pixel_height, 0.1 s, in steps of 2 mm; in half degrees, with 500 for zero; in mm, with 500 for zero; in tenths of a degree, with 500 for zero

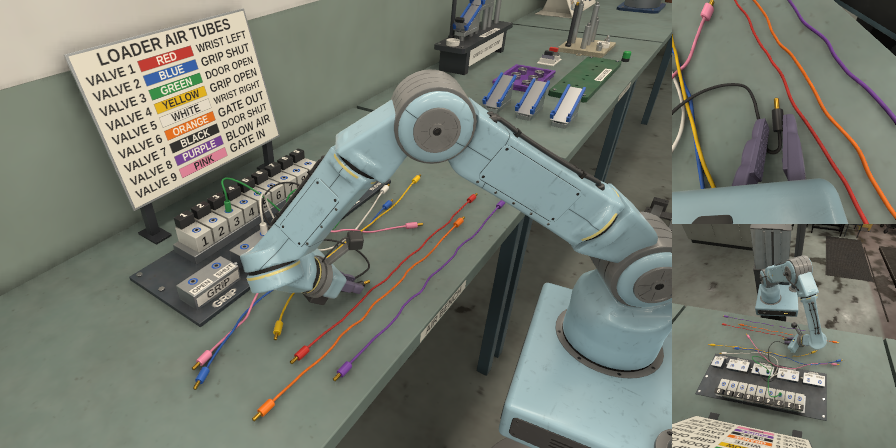R 14 606 678, 67 62 42, 52 1 -85, 18. Base. Camera 1472, -2 57 82, 100 3 0

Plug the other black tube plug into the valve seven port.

R354287431499500500483 B500500500
